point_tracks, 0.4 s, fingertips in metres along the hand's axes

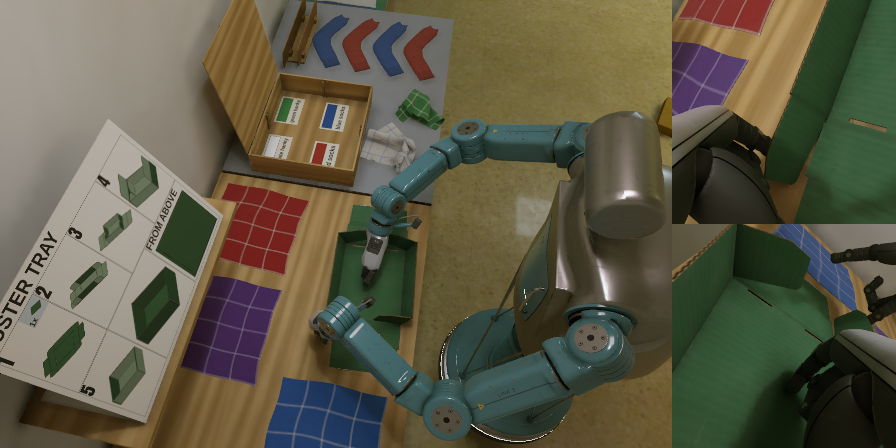R 102 131 1381, 0 52 85, -42 78 -47, 38, tips 15 10 114, 15 83 115, 6 44 75. L -4 285 1235, 30 68 67, 74 28 -61, 71, tips 15 12 123, 15 -105 124, 6 -44 75. Base. Camera 1256, 0 -52 -85
0: (374.9, 249.8, 1.279)
1: (375.9, 261.9, 1.395)
2: (367.8, 279.2, 1.367)
3 thumb: (0.015, 0.010, 0.114)
4 index: (0.015, 0.083, 0.115)
5 middle: (0.006, 0.044, 0.075)
10: (317.8, 311.4, 1.154)
11: (347.4, 346.6, 1.207)
12: (320.0, 330.8, 1.263)
13 thumb: (0.015, 0.012, 0.123)
14 index: (0.015, -0.105, 0.124)
15 middle: (0.006, -0.044, 0.075)
base: (0.000, 0.000, 0.000)

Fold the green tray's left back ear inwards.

0: (374.8, 250.7, 1.285)
1: (375.9, 262.8, 1.401)
2: (368.0, 279.7, 1.374)
3 thumb: (0.016, 0.011, 0.115)
4 index: (0.015, 0.084, 0.116)
10: (330.9, 313.7, 1.141)
11: (360.3, 349.2, 1.194)
12: (332.1, 333.2, 1.250)
14 index: (0.016, -0.105, 0.124)
15 middle: (0.006, -0.043, 0.075)
